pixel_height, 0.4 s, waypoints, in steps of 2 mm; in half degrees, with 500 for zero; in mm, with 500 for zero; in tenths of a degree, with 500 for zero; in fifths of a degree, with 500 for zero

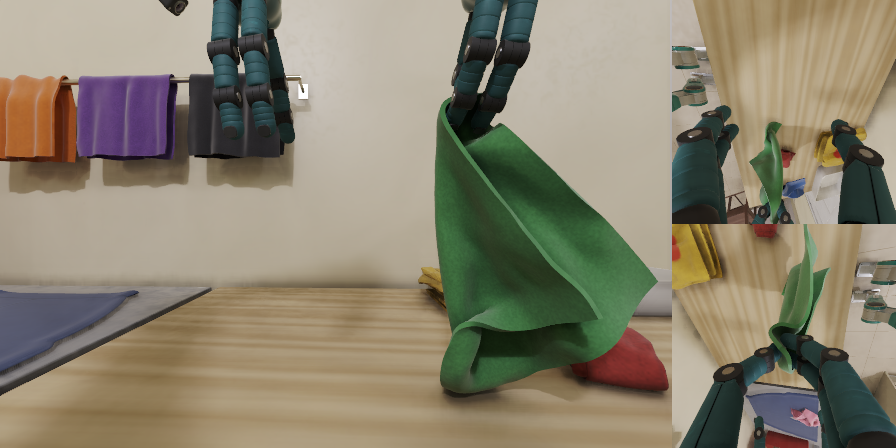R 118 -100 258, -13 96 26, -12 25 -96, 0, tips 0 -8 146, 12 4 147, -12 4 147. L -63 -99 278, 13 96 23, 6 -24 97, 111, tips 0 64 149, 12 -67 150, -12 -61 151. Base. Head 6 0. Camera 956, 0 0 100, 100 0 0

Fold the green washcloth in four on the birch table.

R466111528500500500500t500518491i500486493m500486493 L270120527500500500515t500513496i500493497m500487497 B500500500
